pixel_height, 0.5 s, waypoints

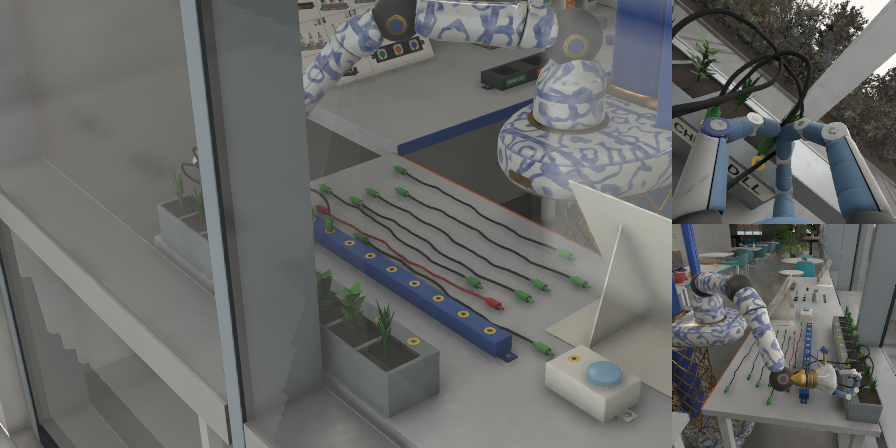R -306 873 1874, -63 10 -77, -78 -10 62, 2, tips 0 -14 132, 1 2 134, -10 5 132. Base. Camera 1013, -2 47 88, 100 5 0

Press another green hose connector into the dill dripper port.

R201171139500500500498t500505497i493495494m506497496 B500500500
